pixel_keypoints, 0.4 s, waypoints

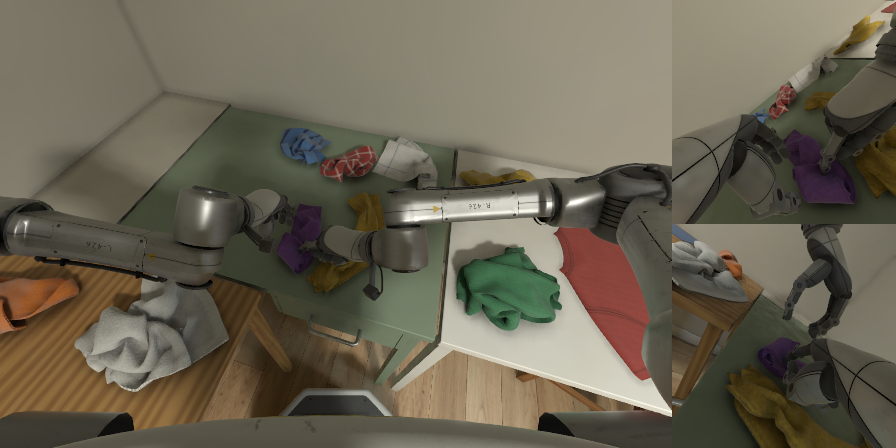R -20 90 686, -21 47 86, -82 -56 11, 0, tips 27 86 102, 31 119 131, 5 43 70, -11 41 64. L -125 16 637, 3 54 84, -36 79 -49, 48, tips 13 -19 134, 24 -82 135, 6 -82 136, -12 -83 131. Base. Head 0 53. Camera 1389, 0 -59 -80

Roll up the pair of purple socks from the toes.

R502523501494558501487551501t500500501i500499500m500500499r500500500 L422498477435548509449503489t500500500m500499499r500500500 B500500500 E500500
